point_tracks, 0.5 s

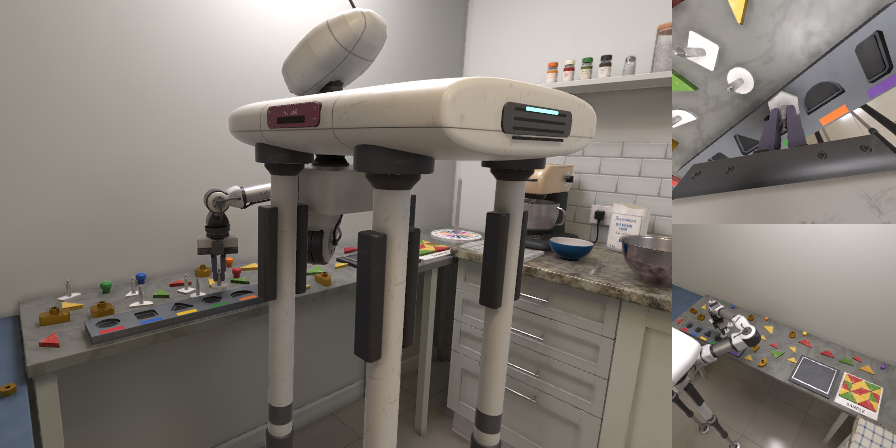R -342 154 1197, -3 98 19, 97 -2 24, 10. Base. Camera 1320, 2 -98 -19
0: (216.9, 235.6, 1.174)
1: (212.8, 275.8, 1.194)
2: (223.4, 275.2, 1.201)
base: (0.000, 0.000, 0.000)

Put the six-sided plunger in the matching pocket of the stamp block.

0: (209.7, 243.1, 1.134)
1: (207.4, 284.6, 1.154)
2: (214.8, 284.2, 1.158)
